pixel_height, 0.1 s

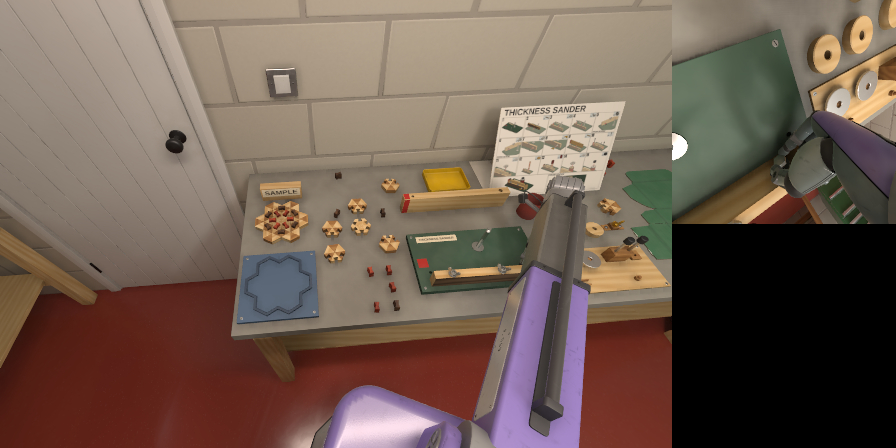R 548 785 453, -55 59 -59, 70 71 6, 2, tips 15 33 121, 16 63 122, 6 36 86, -8 31 78, -18 32 70. Base. Camera 831, 0 80 60, 100 0 0

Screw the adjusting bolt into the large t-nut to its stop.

R523263045505500455498t500504499i500495500m500500501r500500499l500500500 B500500500
